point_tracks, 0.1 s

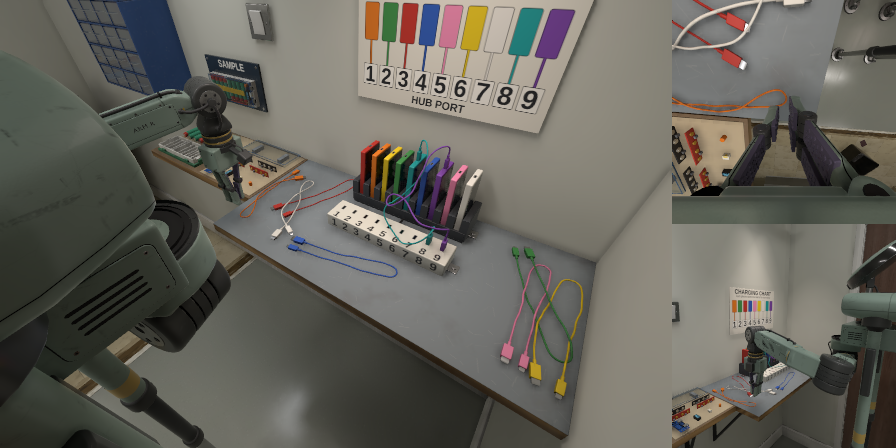R -257 -76 794, 4 75 66, -52 58 -62, 12. Base. Camera 534, -4 -75 -66
0: (221.7, 151.4, 0.714)
1: (239.3, 190.2, 0.804)
2: (230.3, 196.8, 0.784)
base: (0.000, 0.000, 0.000)

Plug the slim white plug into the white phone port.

0: (218.3, 137.9, 0.691)
1: (237.1, 179.5, 0.780)
2: (227.2, 185.8, 0.761)
